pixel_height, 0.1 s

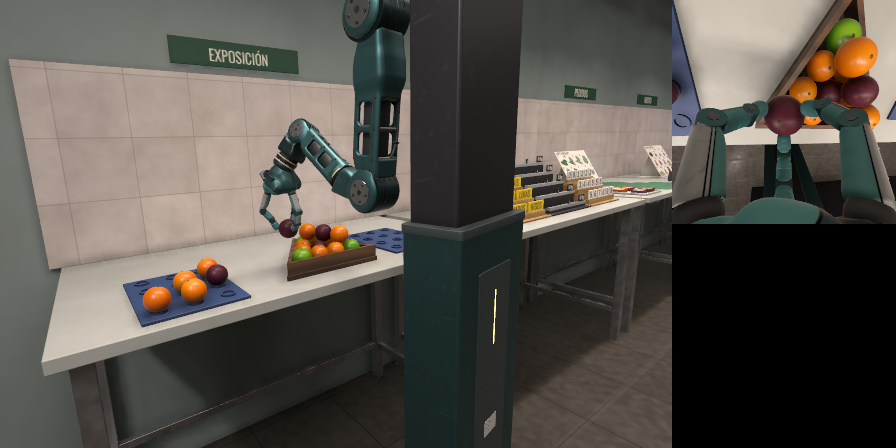R -140 184 998, 4 98 18, 98 -7 17, 44, tips 0 -30 152, 27 15 152, -26 15 152. Base. Camera 323, -1 19 98, 100 4 0

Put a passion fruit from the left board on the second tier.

R305225125498507504485t500506498i491493496m510494497 B500500500
